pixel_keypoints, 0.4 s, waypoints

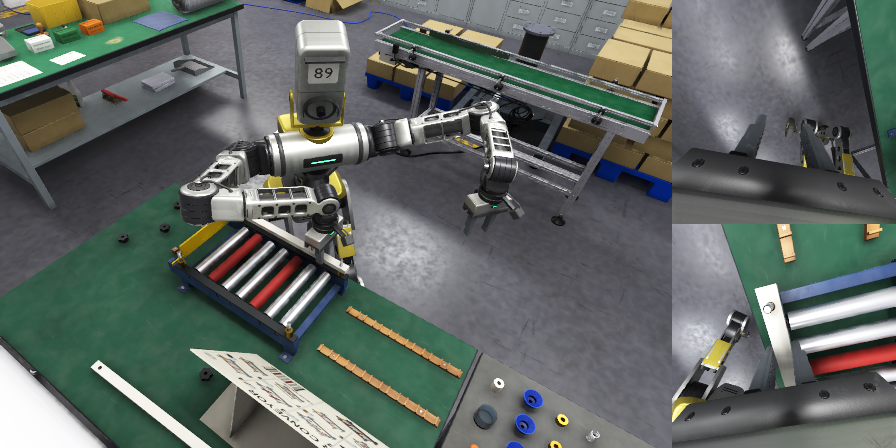R -36 88 1146, -6 70 71, -55 57 -61, 21. L 391 14 1154, -5 70 71, -95 19 -25, 48. Base. Camera 997, 5 -70 -71

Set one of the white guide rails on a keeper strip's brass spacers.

R488501500492536505480556496 B500500500
